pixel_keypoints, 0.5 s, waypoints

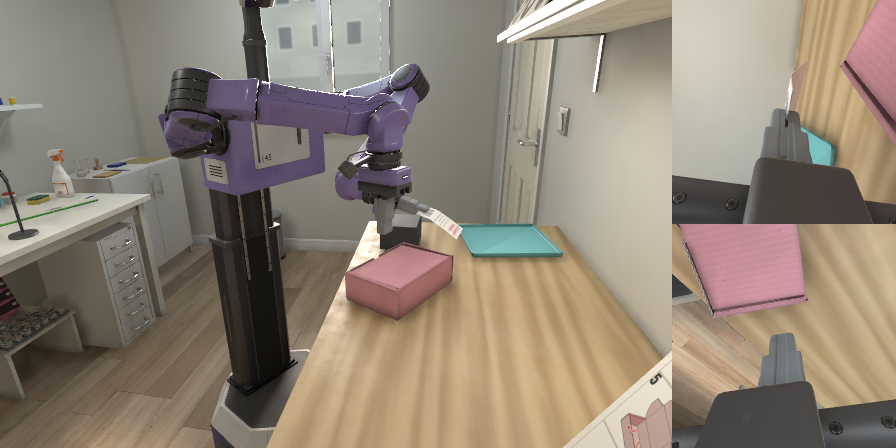R 97 6 826, 5 94 33, 73 19 -66, 0. L 217 -34 1035, 87 37 -34, -20 87 44, 0. Base. Camera 1305, -5 -94 -33

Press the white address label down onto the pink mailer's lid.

R576403572 L517477465555513439556506441 B500500500
